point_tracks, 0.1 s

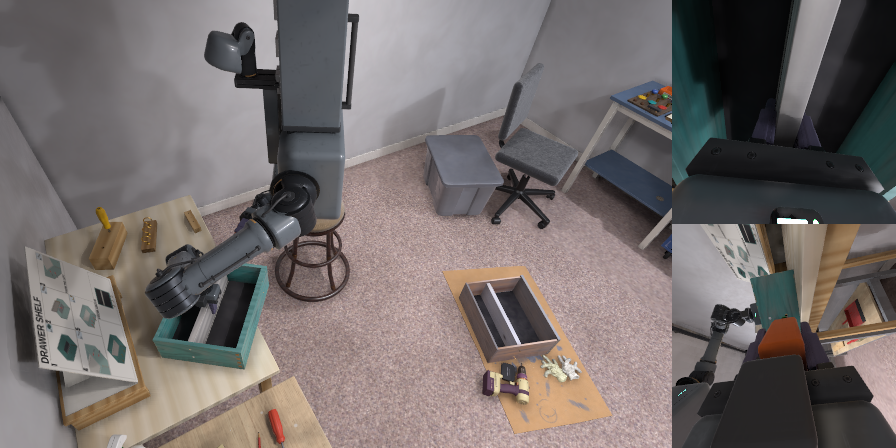R -398 46 1726, -36 67 -65, -5 68 73, 46. L -439 291 1449, -5 68 73, 99 13 -5, 24. Base. Camera 2222, 5 -69 -72
0: (252.7, 215.1, 1.804)
1: (237.5, 228.7, 1.701)
2: (239.3, 239.4, 1.750)
10: (202.1, 287.3, 1.361)
11: (214.5, 308.0, 1.448)
12: (202.0, 306.3, 1.450)
base: (0.000, 0.000, 0.000)

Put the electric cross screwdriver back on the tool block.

0: (252.6, 215.2, 1.803)
1: (237.6, 229.5, 1.704)
2: (239.1, 238.7, 1.745)
10: (201.2, 286.9, 1.359)
11: (210.8, 307.2, 1.446)
12: (205.2, 306.4, 1.447)
